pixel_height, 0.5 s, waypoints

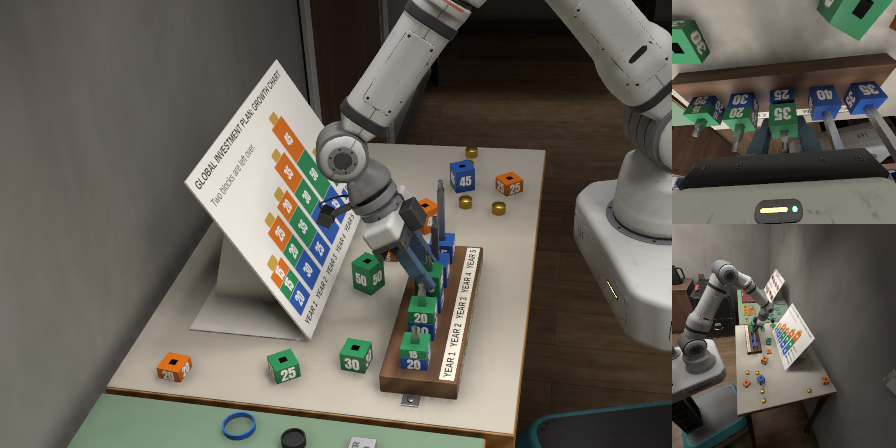R 68 773 1056, 49 86 -12, 24 0 97, 36. Base. Camera 861, -5 54 84, 100 8 0

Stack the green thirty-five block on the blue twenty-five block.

R427276081500500500515 B500500500
